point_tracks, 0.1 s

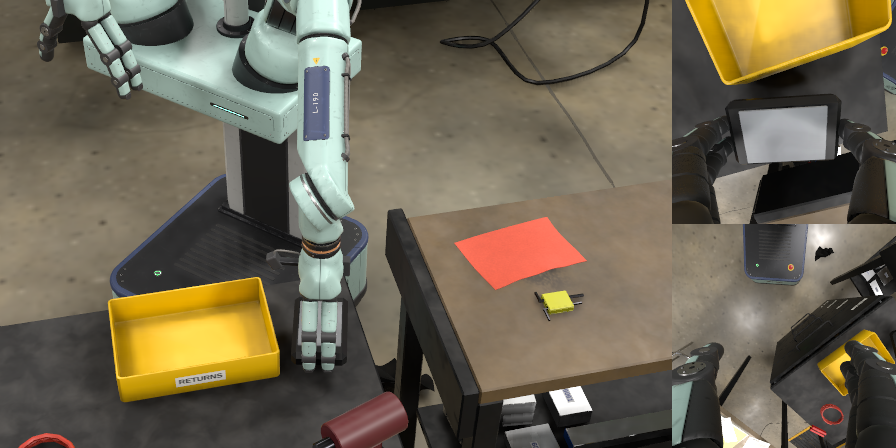R -417 -263 1877, -1 75 66, 85 36 -39, 152, tips 0 -92 177, 15 90 178, -15 90 178. L -26 168 1841, -2 75 66, 2 -66 75, 134, tips 0 79 177, 15 -77 179, -15 -77 178. Camera 1405, 1 -75 -66
0: (76.2, 3.2, 1.797)
1: (47.8, 50.7, 1.910)
2: (126.2, 82.0, 1.843)
3: (0.000, -0.092, 0.177)
4: (0.015, 0.090, 0.178)
5: (-0.015, 0.090, 0.178)
10: (319.9, 272.4, 1.761)
11: (320.8, 292.0, 1.898)
12: (317.5, 360.2, 1.783)
13: (0.000, 0.079, 0.177)
14: (0.015, -0.077, 0.179)
15: (-0.015, -0.077, 0.178)

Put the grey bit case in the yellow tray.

0: (76.1, 3.0, 1.797)
1: (47.7, 50.6, 1.910)
2: (126.2, 81.8, 1.843)
10: (315.4, 251.4, 1.731)
11: (317.8, 276.0, 1.862)
12: (311.7, 337.4, 1.759)
13: (0.000, 0.048, 0.180)
14: (0.015, -0.051, 0.181)
15: (-0.015, -0.050, 0.181)
